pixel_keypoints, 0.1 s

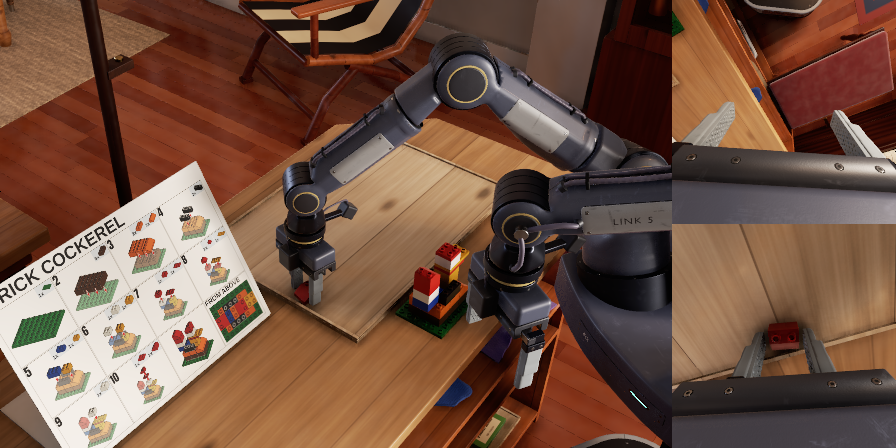R -53 116 1524, -1 77 63, 62 50 -60, 42. L 208 155 1100, -1 77 64, 38 59 -71, 110. Base. Camera 1084, 1 -77 -64

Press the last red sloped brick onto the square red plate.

R468519500466591492473601508 L673576500687733500635628500 B500500500
